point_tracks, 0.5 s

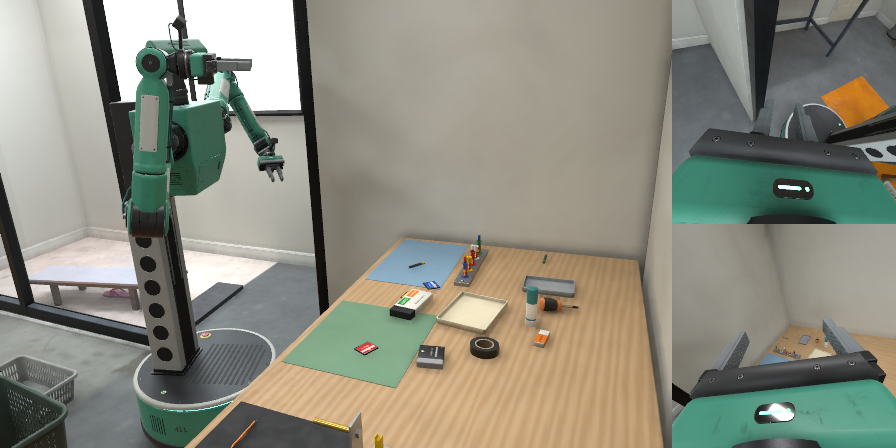R -210 -374 1221, 99 -3 12, 13 34 -93, 110. L -255 -198 2257, 36 75 -55, -90 12 -43, 30. Base. Camera 641, -6 -95 -31
0: (192.8, 63.2, 1.206)
1: (246.2, 62.1, 1.281)
2: (244.3, 65.3, 1.160)
10: (268.2, 158.4, 2.323)
11: (270.7, 177.9, 2.246)
12: (281.6, 177.0, 2.268)
base: (0.000, 0.000, 0.000)

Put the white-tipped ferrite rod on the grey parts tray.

0: (192.7, 63.4, 1.205)
1: (246.1, 62.2, 1.280)
2: (244.2, 65.5, 1.159)
10: (268.2, 158.4, 2.322)
11: (270.7, 177.8, 2.246)
12: (281.6, 176.9, 2.267)
base: (0.041, -0.153, 0.027)
